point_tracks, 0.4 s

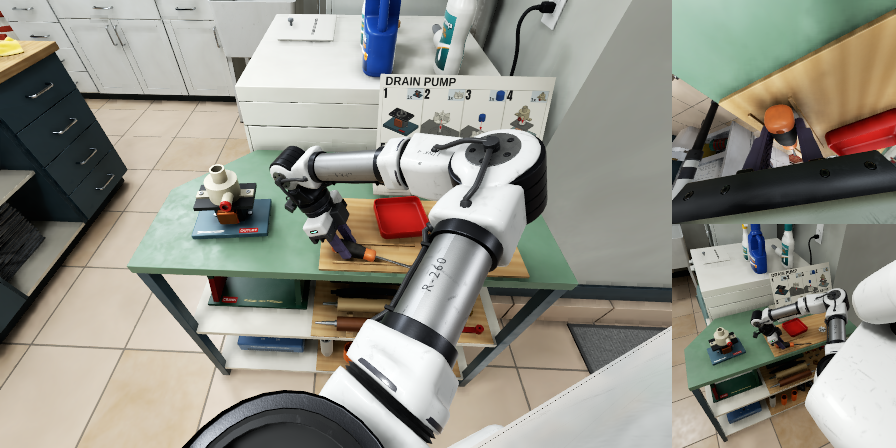R 26 51 708, 49 70 52, 30 -69 65, 32. Base. Head -24 48. Camera 590, 0 -67 -74
0: (319.1, 207.1, 0.646)
1: (343.4, 254.5, 0.691)
2: (349.8, 237.5, 0.725)
base: (0.000, 0.000, 0.000)
head: (-0.412, 0.838)

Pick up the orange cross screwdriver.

0: (345.4, 175.7, 0.596)
1: (352.0, 228.9, 0.662)
2: (357.6, 213.2, 0.693)
